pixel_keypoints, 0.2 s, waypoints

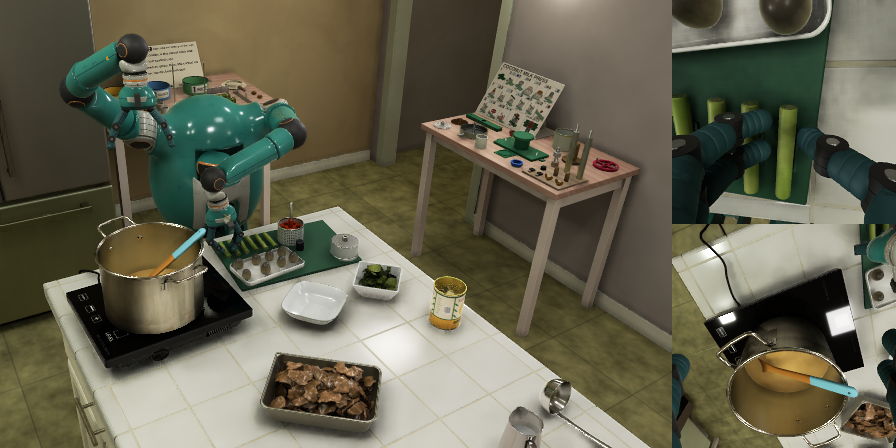R -499 -210 1704, -3 92 40, 96 -9 27, 126, tips 0 -75 146, 12 74 147, -12 74 147. L -327 69 1997, 7 82 56, -88 32 -36, 17, tips 0 18 145, 12 -16 147, -12 -16 147. Base. Camera 1115, 6 -87 -50

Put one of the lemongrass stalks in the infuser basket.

R302307500t500500500i500500500m500500500 L384487503384540502398533503t500500501i500500500m500500500
